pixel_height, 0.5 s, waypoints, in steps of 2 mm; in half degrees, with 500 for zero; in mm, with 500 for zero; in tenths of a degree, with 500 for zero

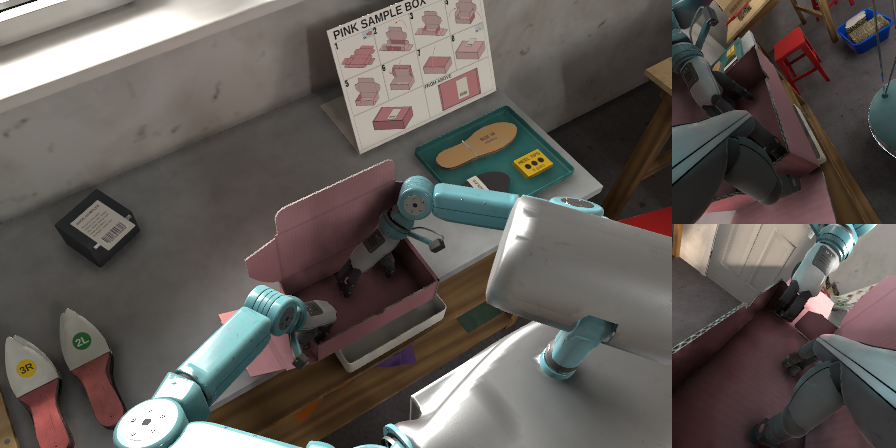R 65 1134 635, 2 100 -7, -90 -1 -43, 82, tips 17 0 125, 21 99 126, 5 94 125. L -44 1128 499, -11 99 -9, -74 -15 -66, 1, tips 12 -29 124, 20 -44 123, 3 -46 124. Base. Camera 1931, 0 82 57, 100 0 0

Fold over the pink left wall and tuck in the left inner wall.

R369283392501500497503t499499500i500500500m500501500 L300326440509516486529t502513500i501475503m499480501 B500500500
